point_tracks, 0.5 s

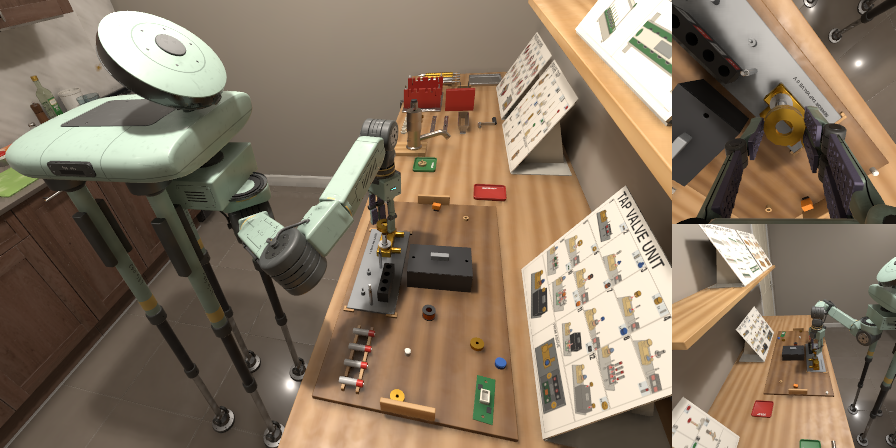R 129 -8 988, 12 79 60, -52 -46 71, 43. Base. Camera 727, -12 -79 -60
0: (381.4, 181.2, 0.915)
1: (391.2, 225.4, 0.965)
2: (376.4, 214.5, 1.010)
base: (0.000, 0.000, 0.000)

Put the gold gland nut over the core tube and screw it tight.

0: (380.6, 185.4, 0.916)
1: (390.0, 228.7, 0.968)
2: (375.9, 219.3, 1.008)
